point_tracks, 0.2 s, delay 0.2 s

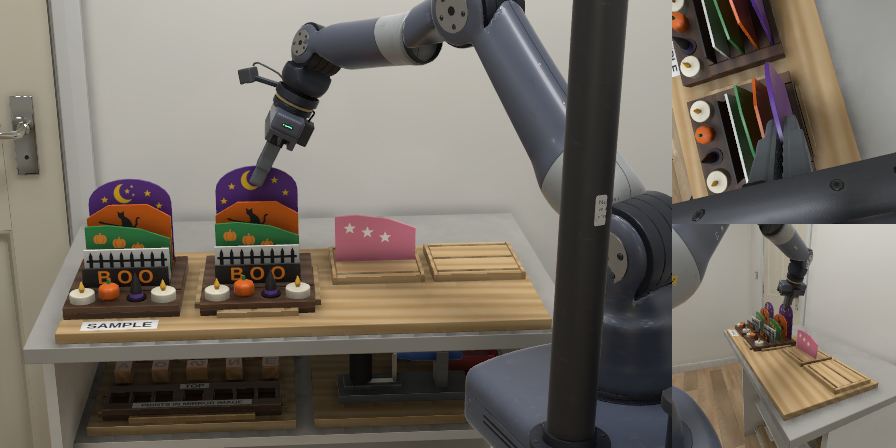R -122 -75 1768, -44 85 29, -6 -34 94, 4. Camera 708, -1 -94 -34
0: (289.7, 108.3, 1.734)
1: (257.4, 177.6, 1.757)
2: (257.5, 173.1, 1.779)

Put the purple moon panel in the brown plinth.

0: (289.6, 113.5, 1.736)
1: (257.2, 182.3, 1.761)
2: (257.3, 178.4, 1.779)
